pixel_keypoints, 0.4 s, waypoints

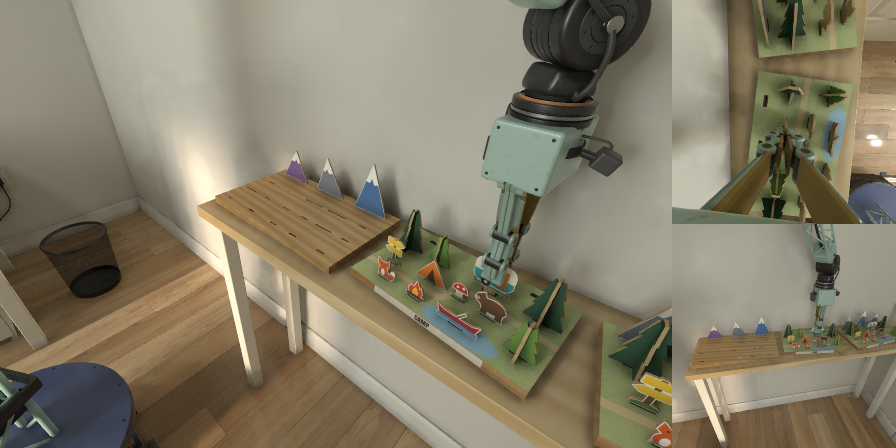R 257 71 544, 0 84 54, -75 36 -56, 2. Camera 1184, 0 -84 -54

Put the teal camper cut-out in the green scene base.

R679476512659567508655574513
